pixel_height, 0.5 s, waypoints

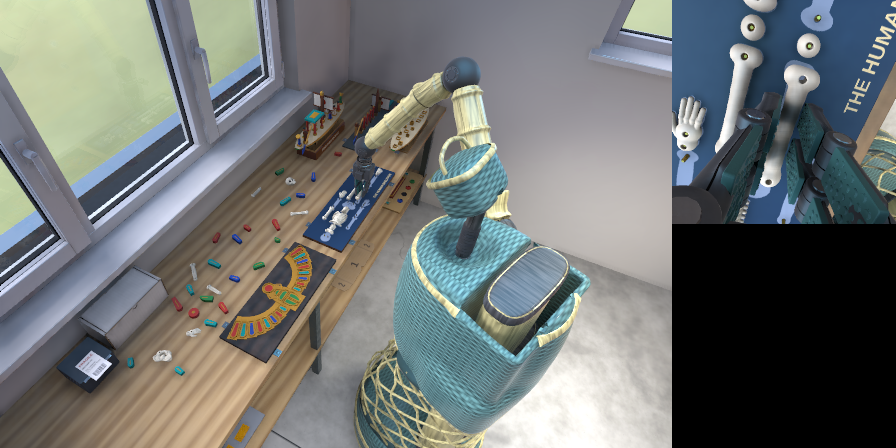R 127 1303 1412, -1 100 0, 88 1 -47, 17. Base. Camera 1348, 1 73 68, 100 -1 0

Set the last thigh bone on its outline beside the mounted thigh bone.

R361192031500500500498 B500500499
